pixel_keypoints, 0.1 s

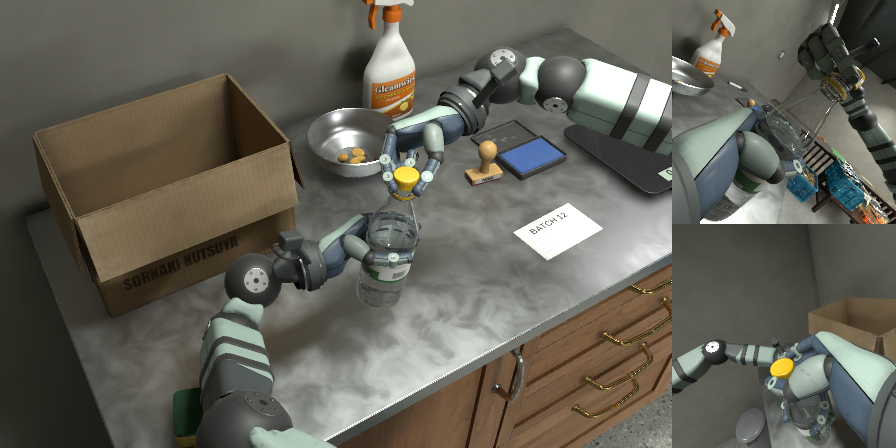R 80 -44 820, -18 91 -37, -98 -13 15, 8, tips 14 24 104, 15 52 105, 5 38 53, -8 36 47. L 92 26 893, 97 16 -21, -26 67 -70, 35, tips 12 -17 103, 17 -68 104, 3 -62 104, -11 -65 101. Camera 806, -2 -72 -69

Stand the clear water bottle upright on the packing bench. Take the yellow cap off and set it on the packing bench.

R570311500577443500560441496t503516495i501484494m500500501r500500500 L485495509566545505576513492t505465487i500518498m501511496r500507499
